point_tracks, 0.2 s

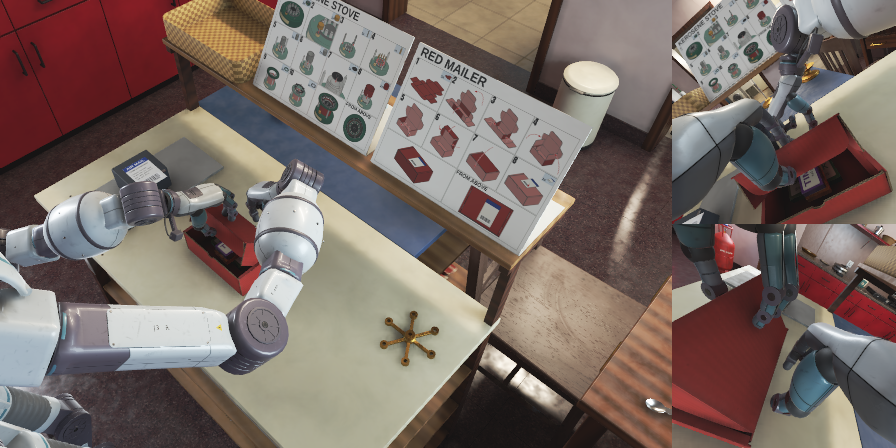R -192 -1 1617, -7 69 72, -69 -55 47, 31, tips 21 23 153, 22 93 155, 9 55 93. L -292 -5 1522, 17 49 86, -67 69 -26, 38, tips 21 -28 154, 30 -86 155, 6 -86 154. Base. Camera 1302, 0 -65 -76
0: (262.7, 189.7, 1.531)
1: (269.4, 227.7, 1.605)
2: (257.4, 217.3, 1.629)
3: (0.021, 0.023, 0.153)
4: (0.022, 0.093, 0.155)
5: (0.009, 0.055, 0.093)
10: (202.4, 196.0, 1.419)
11: (211.1, 228.9, 1.515)
12: (227.5, 213.1, 1.530)
13: (0.021, -0.028, 0.154)
14: (0.030, -0.086, 0.155)
15: (0.006, -0.086, 0.154)
base: (0.000, 0.000, 0.000)

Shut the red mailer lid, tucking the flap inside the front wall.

0: (262.9, 189.8, 1.532)
1: (269.5, 227.8, 1.606)
2: (257.5, 217.3, 1.630)
10: (196.0, 210.0, 1.430)
11: (213.6, 234.4, 1.535)
12: (224.4, 221.6, 1.539)
13: (0.021, -0.031, 0.153)
14: (0.030, -0.084, 0.154)
15: (0.006, -0.085, 0.154)
